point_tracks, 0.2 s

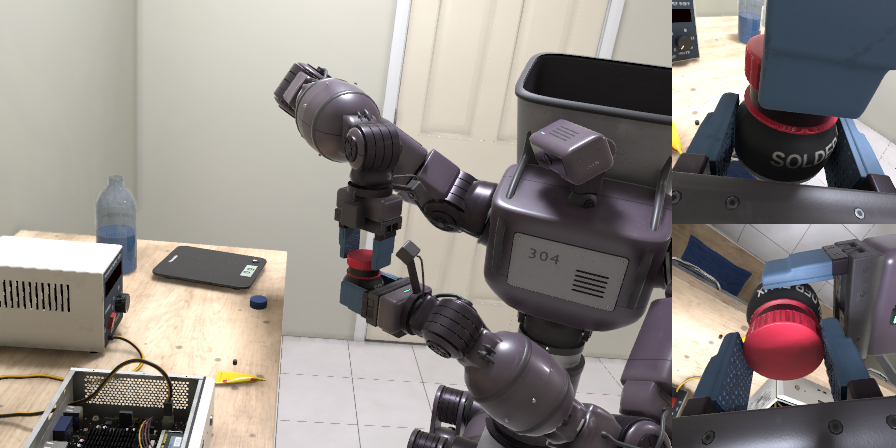R 47 48 1025, -5 94 32, 74 25 -62, 55. L 44 104 1043, -72 -28 64, 69 -19 70, 64. Camera 1516, 10 -94 -34
0: (369.5, 180.6, 0.986)
1: (346.7, 246.7, 1.048)
2: (382.7, 260.0, 1.001)
10: (421.5, 314.0, 0.966)
11: (378.9, 280.5, 1.072)
12: (344.5, 293.8, 1.013)

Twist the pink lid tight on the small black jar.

0: (369.1, 185.1, 0.987)
1: (348.4, 251.6, 1.047)
2: (380.1, 263.5, 1.006)
10: (421.5, 313.9, 0.966)
11: (377.3, 281.0, 1.069)
12: (346.3, 293.0, 1.016)
